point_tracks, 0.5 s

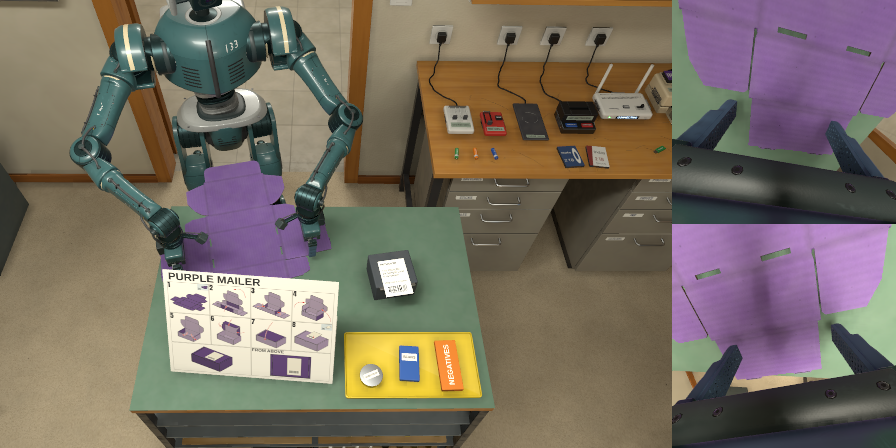R -448 106 1585, -3 53 85, 23 83 -51, 105. L -83 38 1641, -5 52 85, -23 -84 50, 105. Base. Camera 2269, 2 -59 -81
0: (171.0, 238.9, 1.483)
1: (178.2, 241.4, 1.616)
2: (182.1, 278.7, 1.553)
10: (307.5, 214.5, 1.539)
11: (303.1, 218.5, 1.672)
12: (311.6, 253.9, 1.610)
base: (0.000, 0.000, 0.000)

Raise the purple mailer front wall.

0: (172.6, 242.8, 1.499)
1: (179.6, 245.1, 1.633)
2: (183.5, 282.2, 1.569)
10: (307.5, 218.6, 1.555)
11: (303.2, 222.3, 1.689)
12: (311.6, 257.5, 1.626)
